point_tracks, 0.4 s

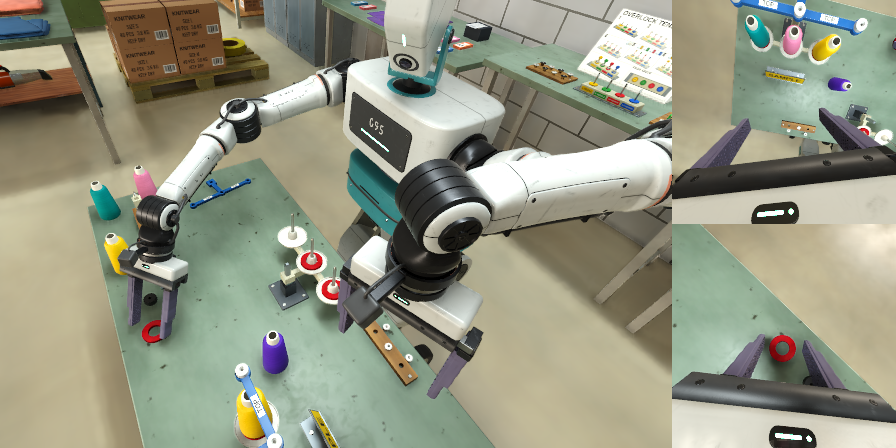R -405 219 788, -22 93 30, -94 -29 21, 71. L 70 169 478, -6 71 70, -79 -47 40, 128. Base. Camera 1499, 6 -71 -70
0: (152.8, 274.9, 0.752)
1: (166.5, 331.1, 0.778)
2: (132.0, 316.7, 0.797)
10: (406.1, 300.1, 0.394)
11: (343.2, 319.1, 0.508)
12: (438.6, 387.4, 0.448)
base: (0.000, 0.000, 0.000)

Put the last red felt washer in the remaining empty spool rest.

0: (155.8, 280.6, 0.765)
1: (169.1, 335.6, 0.791)
2: (135.2, 321.4, 0.810)
10: (405.9, 300.3, 0.394)
11: (343.0, 319.2, 0.507)
12: (438.4, 387.6, 0.448)
